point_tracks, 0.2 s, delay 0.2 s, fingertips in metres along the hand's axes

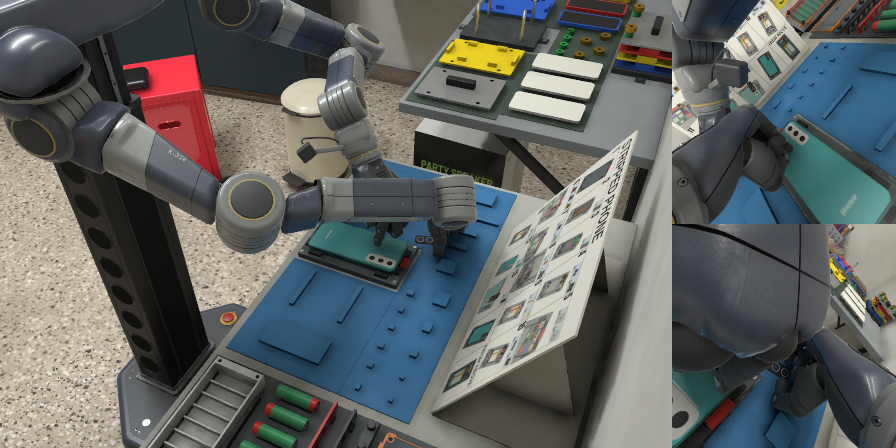R 186 34 1193, 5 72 69, 15 -69 71, 11, tips 17 28 107, 18 66 107, 7 43 74, -10 40 66, -21 39 60. L 74 26 1141, 1 80 60, -64 -46 61, 0, tips 21 -44 81, 17 -48 125, 6 -44 74, -10 -40 66, -22 -39 60. Base. Camera 834, -5 -74 -67
0: (441.1, 192.4, 1.110)
1: (436.8, 248.0, 1.182)
2: (437.5, 235.8, 1.204)
3 thumb: (0.017, 0.028, 0.107)
4 index: (0.018, 0.066, 0.107)
5 middle: (0.007, 0.043, 0.074)
6 ring: (-0.010, 0.040, 0.066)
7 little: (-0.021, 0.039, 0.060)
10: (379.7, 180.3, 1.069)
11: (373.4, 235.3, 1.147)
12: (381.2, 240.7, 1.135)
13 thumb: (0.021, -0.044, 0.081)
14 index: (0.017, -0.048, 0.125)
15 middle: (0.006, -0.044, 0.074)
16 ring: (-0.010, -0.040, 0.066)
17 little: (-0.022, -0.039, 0.060)
base: (0.000, 0.000, 0.000)

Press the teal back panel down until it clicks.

0: (441.1, 192.9, 1.110)
1: (436.8, 248.4, 1.183)
2: (437.5, 236.1, 1.205)
3 thumb: (0.017, 0.029, 0.107)
4 index: (0.018, 0.066, 0.108)
5 middle: (0.007, 0.043, 0.075)
6 ring: (-0.010, 0.041, 0.066)
10: (382.8, 186.6, 1.072)
11: (376.9, 241.1, 1.150)
12: (385.1, 246.2, 1.138)
14 index: (0.017, -0.049, 0.124)
15 middle: (0.006, -0.043, 0.075)
16 ring: (-0.010, -0.041, 0.066)
17 little: (-0.022, -0.038, 0.060)
